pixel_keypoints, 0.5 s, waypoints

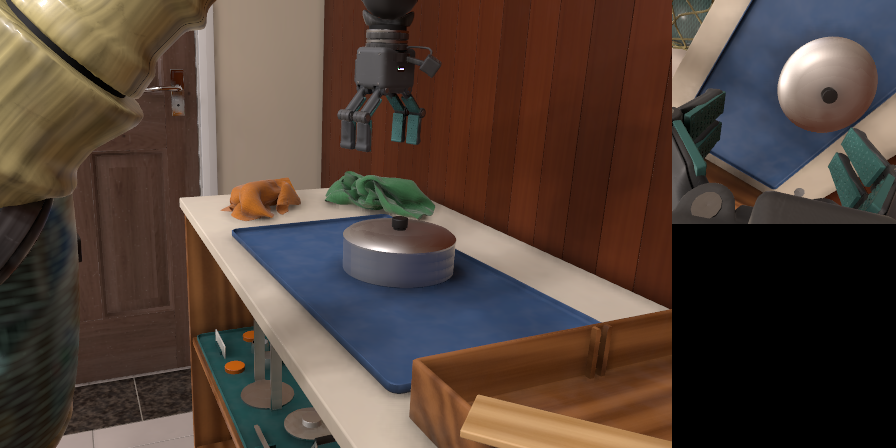R 71 -121 997, -3 96 27, 67 -18 72, 112. Camera 386, 3 -96 -28

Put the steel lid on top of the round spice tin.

done
